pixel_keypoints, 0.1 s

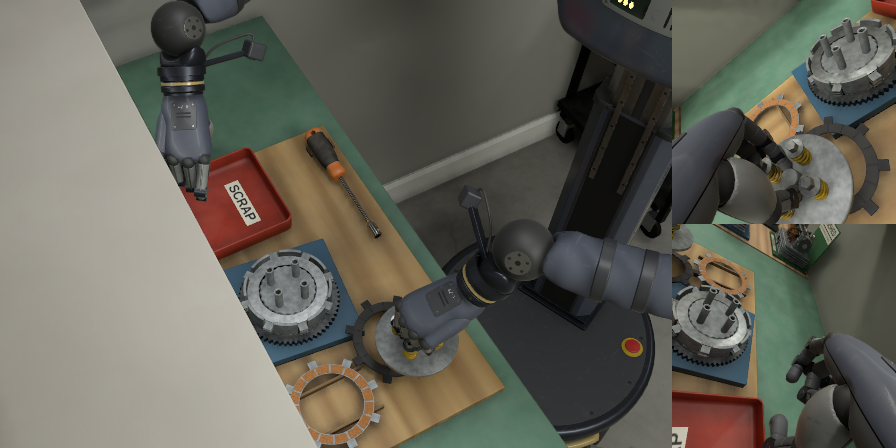R -191 -59 1207, 1 65 76, 5 76 -65, 20, tips 17 22 107, 17 72 108, 6 44 74, -10 40 66, -22 39 60. L 112 145 1140, -3 50 87, 94 -28 20, 7, tips 15 -31 124, 16 -62 125, 7 -45 62, -10 -43 56, -22 -41 51. Base. Camera 1117, 0 -57 -82

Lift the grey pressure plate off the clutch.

R359352498371430497369457499t500500500i500499500m500500500r500500500l501500500 L594613514589665512575671513t501487496i502513496m500500500r500500500l500500500 B500500500
